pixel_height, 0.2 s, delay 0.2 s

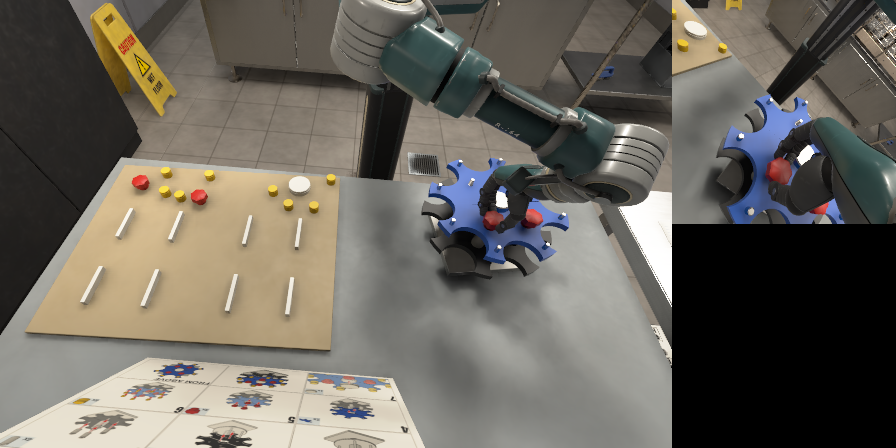R 297 456 355, 1 100 -9, -17 9 98, 26, tips 14 25 124, 24 65 125, 7 67 125, -10 40 62, -21 40 56. Base. Camera 611, 3 81 59, 100 -4 0

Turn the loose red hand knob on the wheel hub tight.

R495217155500605499485t506543479i497478491m499478490r500500496l500500497 B500500500
